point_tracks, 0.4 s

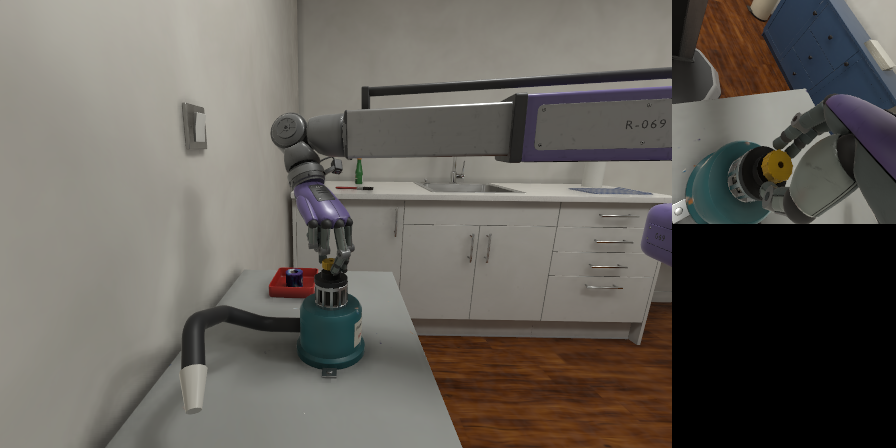R -9 63 559, -4 96 28, 56 25 -79, 35, tips 15 22 122, 24 72 123, 7 72 123, -9 31 78, -18 32 70. Base. Camera 361, 1 -97 -23
0: (332.7, 190.7, 0.526)
1: (321.5, 254.6, 0.581)
2: (339.2, 265.4, 0.538)
3: (0.015, 0.022, 0.122)
4: (0.024, 0.072, 0.123)
5: (0.007, 0.072, 0.123)
6: (-0.009, 0.031, 0.078)
7: (-0.018, 0.032, 0.070)
base: (0.000, 0.000, 0.000)

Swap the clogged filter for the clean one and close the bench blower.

0: (332.6, 190.7, 0.526)
1: (323.1, 255.6, 0.577)
2: (337.4, 264.4, 0.542)
3: (0.015, 0.026, 0.122)
4: (0.024, 0.064, 0.123)
5: (0.006, 0.068, 0.123)
6: (-0.009, 0.031, 0.077)
